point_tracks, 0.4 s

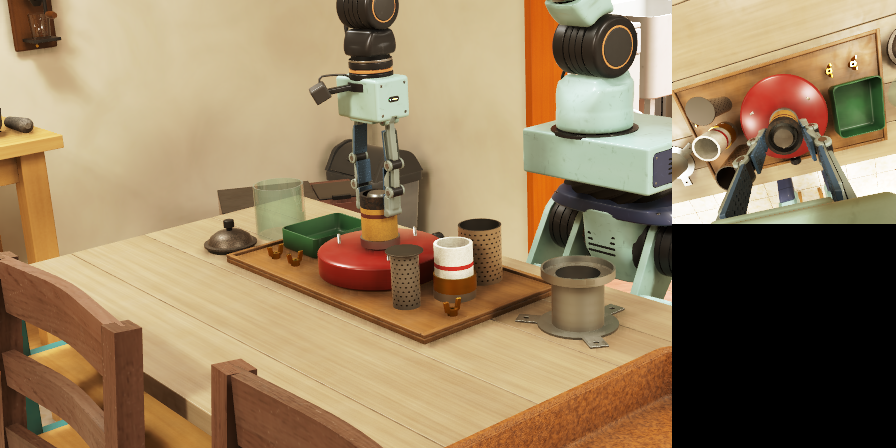R 62 -39 1586, 6 96 28, -60 -19 78, 53. Base. Camera 547, -7 -96 -29
0: (372.6, 116.8, 1.552)
1: (392.8, 200.9, 1.558)
2: (361.8, 192.5, 1.614)
base: (0.000, 0.000, 0.000)

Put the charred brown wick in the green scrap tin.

0: (369.8, 70.5, 1.533)
1: (389.0, 155.5, 1.540)
2: (360.1, 149.3, 1.593)
